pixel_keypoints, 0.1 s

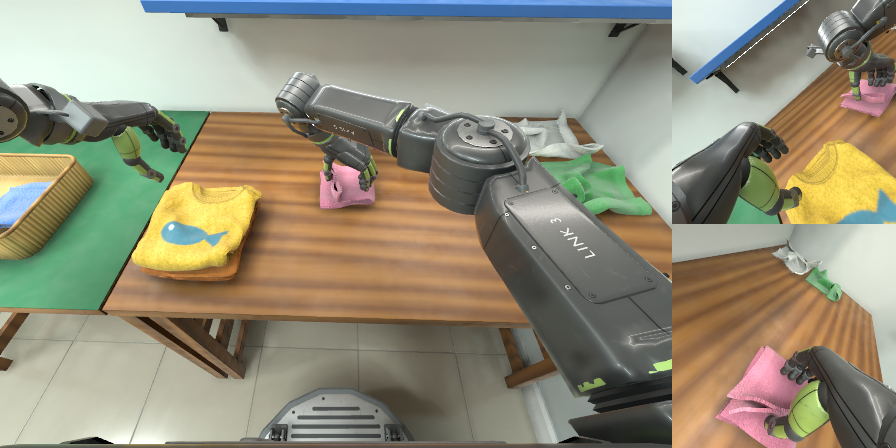R 22 -108 656, -11 55 83, 99 1 13, 60, tips 15 9 124, 21 84 125, 4 85 125, -12 84 122, -28 87 109. L -285 -108 485, 12 49 86, -27 85 -45, 49, tips 15 -15 124, 21 -79 125, 4 -79 125, -12 -80 121, -27 -82 109. Base. Head 0 52. Camera 489, 0 -62 -78

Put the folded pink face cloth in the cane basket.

R515365498t500500500i500500500m500500500r499499500l500500500 L276311500319429498343379502t500500500i500500500m500500500r500500500l500500500 B500500500 E501500
